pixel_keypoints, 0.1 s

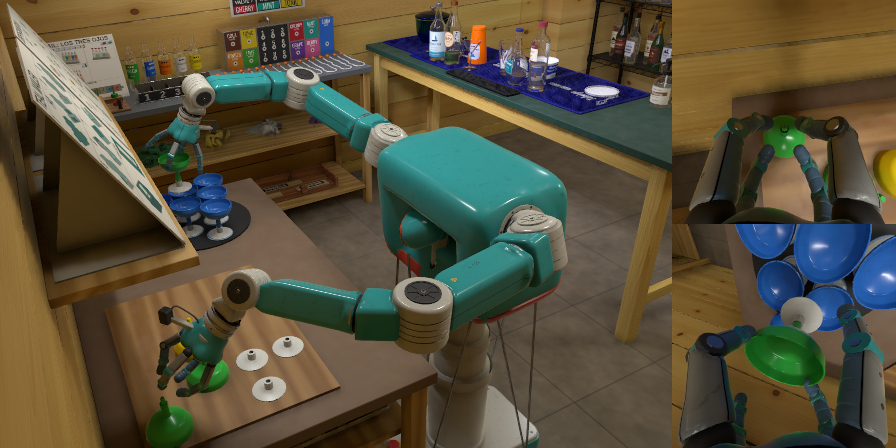R -440 -177 1670, -42 76 50, -12 50 -86, 76, tips 0 -47 123, 75 0 122, 0 42 123, -76 0 121. L -283 270 1063, -64 75 18, -72 -66 22, 35, tips 0 24 123, 24 0 124, 0 -24 123, -25 0 123. Base. Camera 871, -5 -87 -49

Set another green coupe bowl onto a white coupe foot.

R352348501344393497333412505t500510499i500500500m500486498r499500500 L378657501t500499500i500500500m500499501r500500500 B500500500
